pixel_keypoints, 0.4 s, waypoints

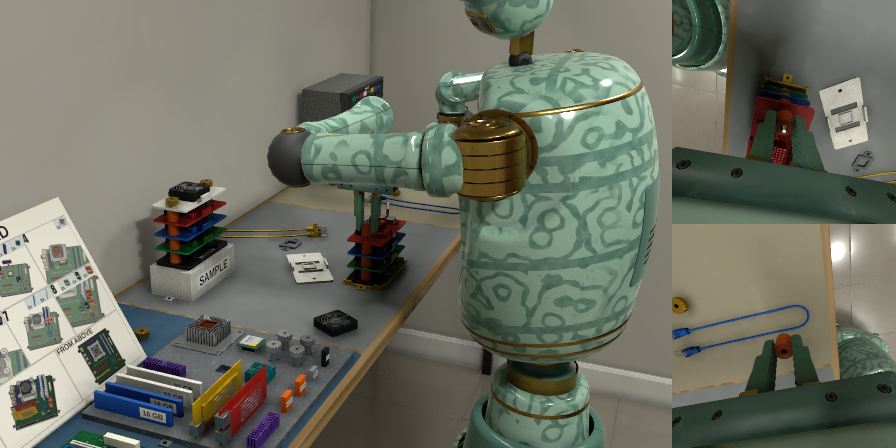R 277 -124 2107, -2 94 34, 92 15 -36, 18. L 61 1 1667, -1 94 34, -92 -14 36, 19. Base. Camera 698, 1 -94 -34

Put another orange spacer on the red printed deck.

R613354500603423499616426501 L531420503518505504542510502 B500500500
